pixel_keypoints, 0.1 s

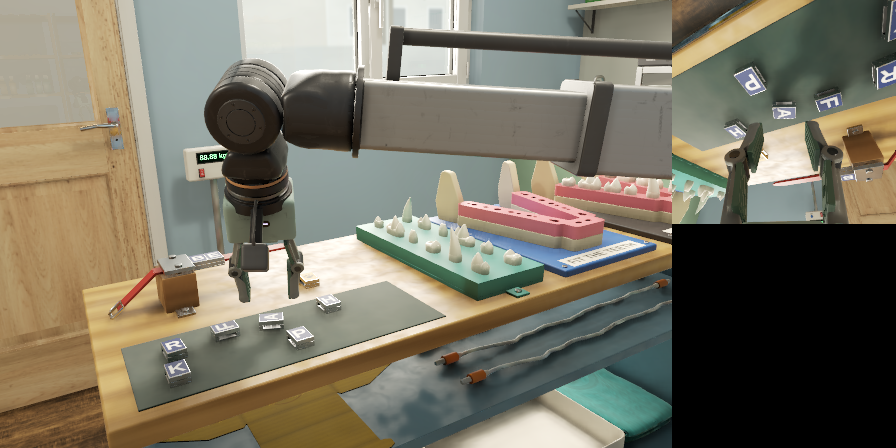R -80 73 624, 0 80 60, -99 7 -9, 44. Base. Camera 306, -4 -96 -28

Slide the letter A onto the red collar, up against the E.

R425489522460606520407612520 B500500500
